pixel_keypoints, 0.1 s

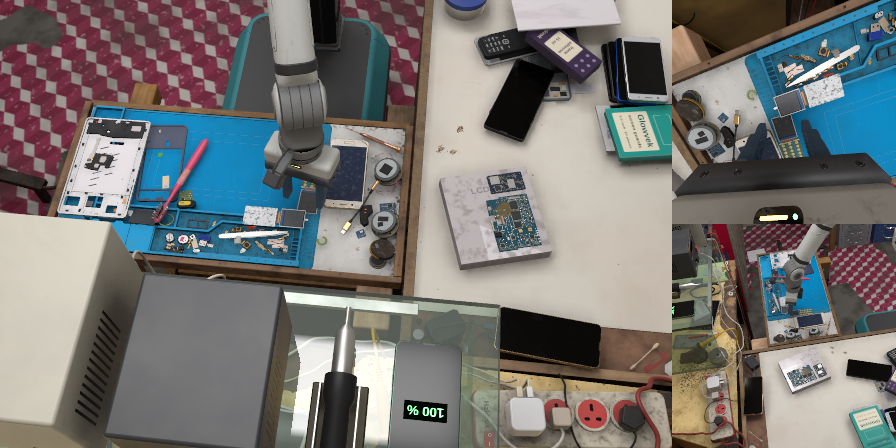R -53 -48 1245, -1 56 83, -93 -30 20, 49. Camera 1115, -3 -47 -88

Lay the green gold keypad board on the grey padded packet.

R466395512486472511450454511
